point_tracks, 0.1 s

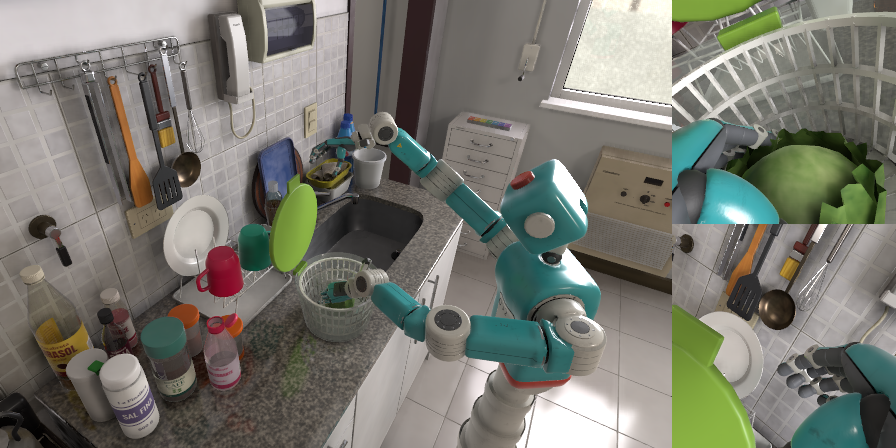R -29 -135 974, -47 86 17, -86 -49 10, 52, tips 10 0 82, 14 62 83, 3 62 83, -8 63 80, -18 62 71. L 6 181 1060, 4 45 89, 100 6 -7, 63, tips 13 11 80, 15 -68 83, 2 -68 83, -8 -68 81, -18 -77 61. Camera 818, 3 -83 -56
0: (347.3, 119.2, 0.953)
1: (336.0, 172.8, 0.970)
2: (309.8, 158.2, 0.977)
3: (0.010, 0.000, 0.082)
4: (0.014, 0.062, 0.083)
5: (0.003, 0.062, 0.083)
6: (-0.008, 0.063, 0.080)
7: (-0.018, 0.062, 0.071)
10: (335.8, 278.3, 0.953)
11: (353.6, 295.0, 1.057)
12: (321.2, 292.6, 1.063)
13: (0.013, 0.011, 0.080)
14: (0.015, -0.068, 0.083)
15: (0.002, -0.068, 0.083)
16: (-0.008, -0.068, 0.081)
17: (-0.018, -0.077, 0.061)

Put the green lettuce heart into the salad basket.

0: (347.2, 119.1, 0.953)
1: (336.1, 172.7, 0.970)
2: (309.7, 158.1, 0.977)
6: (-0.008, 0.062, 0.080)
7: (-0.019, 0.063, 0.071)
10: (335.7, 279.0, 0.955)
11: (351.6, 295.4, 1.060)
12: (323.1, 293.5, 1.065)
13: (0.012, 0.009, 0.080)
14: (0.014, -0.068, 0.083)
17: (-0.018, -0.077, 0.062)
